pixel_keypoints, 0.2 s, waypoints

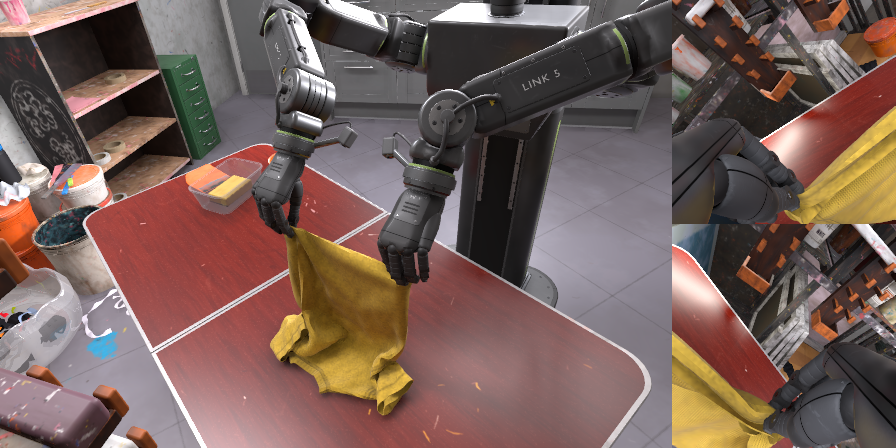R -74 6 675, 10 79 60, -59 54 -61, 0, tips 14 36 105, 19 45 106, 3 41 107, -11 38 102, -23 40 92. L 86 65 573, 10 80 60, 59 -53 61, 0, tips 11 -37 104, 18 -42 105, 2 -43 107, -10 -38 102, -23 -40 92. Base. Camera 619, -10 -79 -60

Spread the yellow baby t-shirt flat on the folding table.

R458419563473507555465517556t504537475i497478489m502486492r500501500l500501500 L573473574577569565570581567t508463476i497523487m503514492r500499500l500499500 B500500500
